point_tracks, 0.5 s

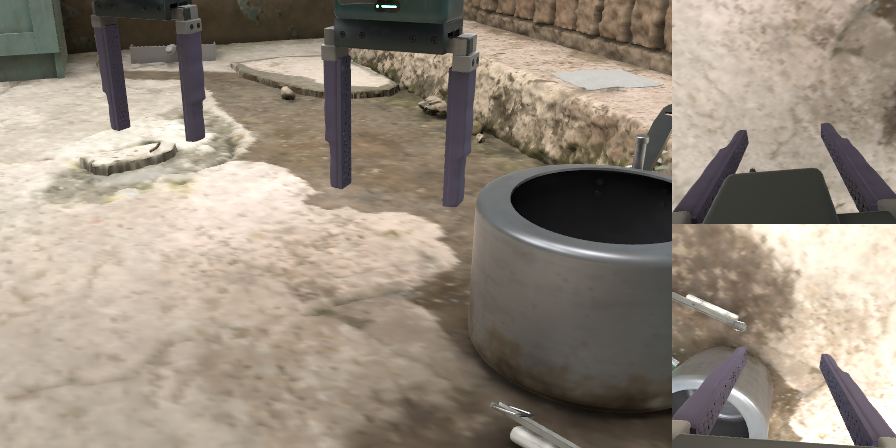R 45 -33 551, 1 92 39, -89 -17 43, 80. L -172 -97 699, 1 92 39, 89 17 -43, 80. Camera 402, -1 -92 -39
0: (397.5, 13.5, 0.504)
1: (458.2, 188.3, 0.529)
2: (335.2, 169.3, 0.572)
10: (140.5, -10.5, 0.652)
11: (197.4, 127.0, 0.678)
12: (115.2, 115.4, 0.720)

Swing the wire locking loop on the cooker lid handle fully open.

0: (405.2, 60.7, 0.491)
1: (457.0, 219.1, 0.539)
2: (376.2, 220.6, 0.551)
10: (140.2, -10.0, 0.652)
11: (197.1, 127.6, 0.677)
12: (115.0, 115.9, 0.720)
